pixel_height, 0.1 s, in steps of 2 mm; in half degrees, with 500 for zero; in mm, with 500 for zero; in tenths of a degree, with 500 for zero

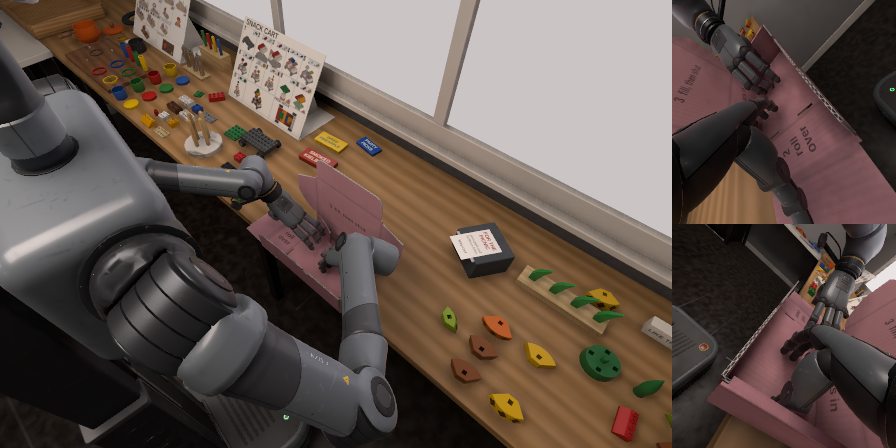R 3 892 522, 1 100 2, -73 -1 69, 76, tips 17 1 124, 28 93 125, 6 93 125, -17 93 121. L -128 895 682, 8 97 21, -79 -7 60, 96, tips 17 37 106, 32 -130 106, 6 -131 107, -20 -130 104. Base. Camera 1710, 0 79 62, 100 0 0

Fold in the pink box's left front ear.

R338278406498501499501t499500500i500500500m500501501r500500500 L281215427489499510500t500500500i500500500m500500500r500498499 B500500500
